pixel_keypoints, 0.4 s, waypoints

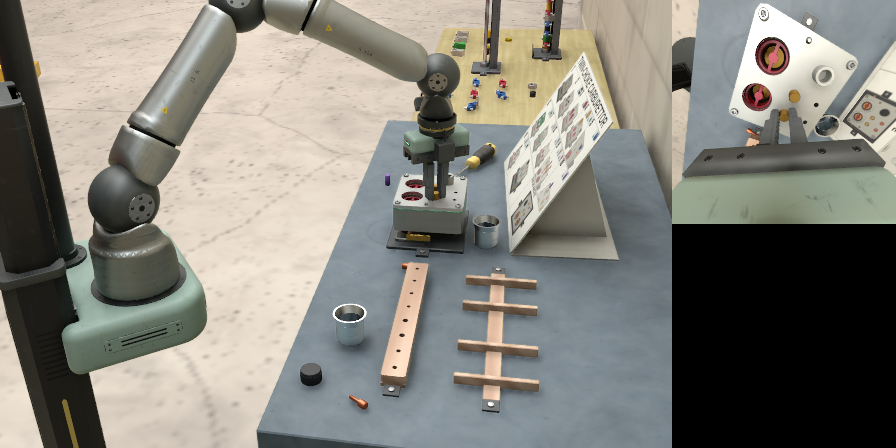R 185 -60 1479, 4 88 47, 95 -18 26, 13. Base. Camera 746, -4 -88 -47

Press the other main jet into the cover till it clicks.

R599358499593450500603447498 B500500500
